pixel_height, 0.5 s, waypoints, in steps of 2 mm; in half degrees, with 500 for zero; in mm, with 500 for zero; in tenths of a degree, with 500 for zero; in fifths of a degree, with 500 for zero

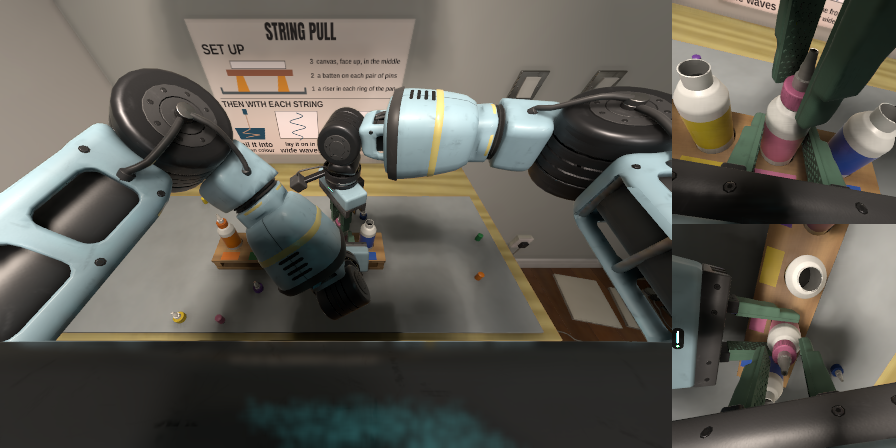R 10 398 340, -1 100 -1, -50 0 87, 31. L 10 455 338, -1 45 89, 100 1 1, 38. Base. Head 0 50. Camera 1408, 0 77 64, 100 0 0

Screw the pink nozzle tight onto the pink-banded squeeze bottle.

R339219505501400501495 L339235476500500500495 B500500500
